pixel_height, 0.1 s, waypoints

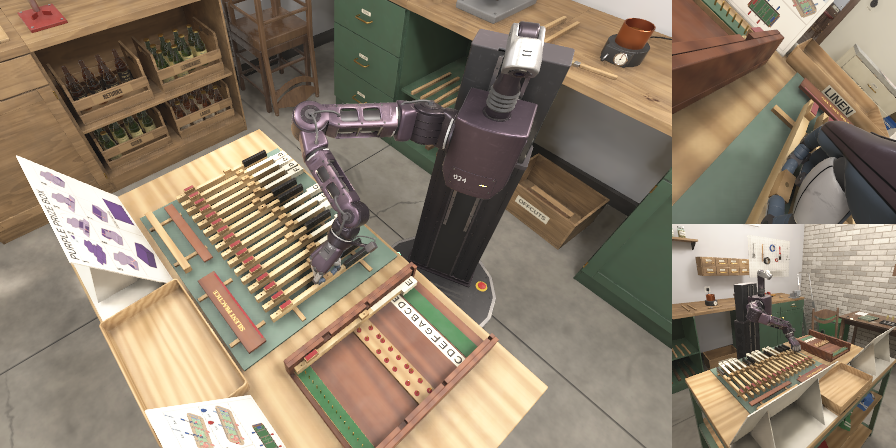R -20 932 558, 0 100 0, -77 0 -64, 12, tips 14 21 91, 15 54 92, 5 37 61, -8 34 55, -18 33 49. Base. Camera 967, 0 78 62, 100 0 0

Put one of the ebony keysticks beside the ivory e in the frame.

R326277036500500500488t500504499i501495498m500500497r500500498l500500498
